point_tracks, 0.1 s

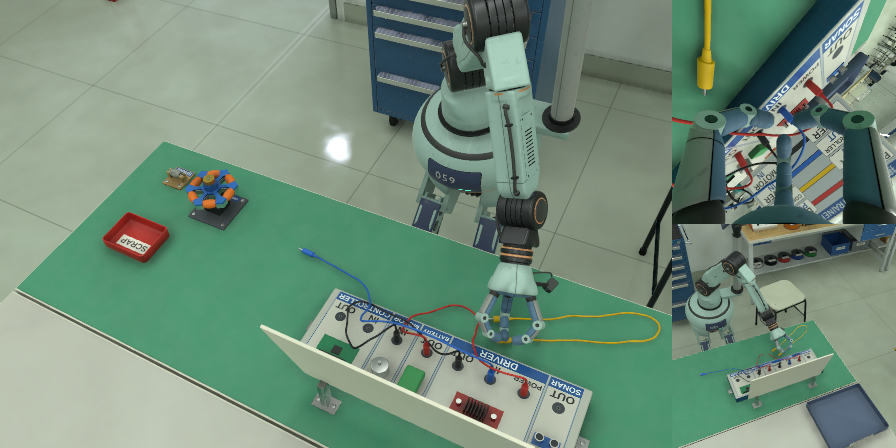R 317 221 1243, -12 99 0, -13 -2 -99, 24, tips 0 -21 133, 17 10 133, -17 10 132. Base. Camera 1191, -9 -65 -75
0: (512.4, 277.7, 1.243)
1: (503.1, 339.4, 1.265)
2: (505.9, 343.2, 1.221)
3: (0.000, -0.021, 0.133)
4: (0.017, 0.010, 0.133)
5: (-0.017, 0.010, 0.132)
base: (0.000, 0.000, 0.000)

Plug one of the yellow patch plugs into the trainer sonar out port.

0: (506.0, 277.2, 1.241)
1: (502.5, 337.0, 1.274)
2: (509.7, 343.2, 1.230)
4: (0.018, 0.010, 0.133)
